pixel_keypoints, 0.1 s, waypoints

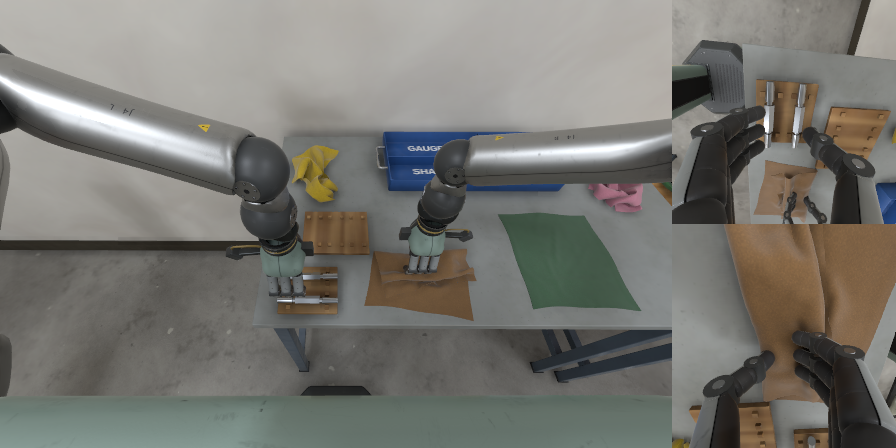R 197 89 714, 0 59 81, 1 81 -59, 21, tips 0 -20 145, 23 18 146, 0 18 147, -23 19 147. L -93 104 599, 0 52 86, -1 -86 52, 43, tips 0 31 145, 23 -30 147, 0 -30 147, -23 -30 147. Base. Head 0 54. Camera 668, 0 -58 -81

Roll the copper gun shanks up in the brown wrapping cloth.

R590517493577547493579565499t500500501i500500501m500500500r500500500 L446535499456550502454596498t500500500i500500500m500500500r500500500 B500499500 E499500
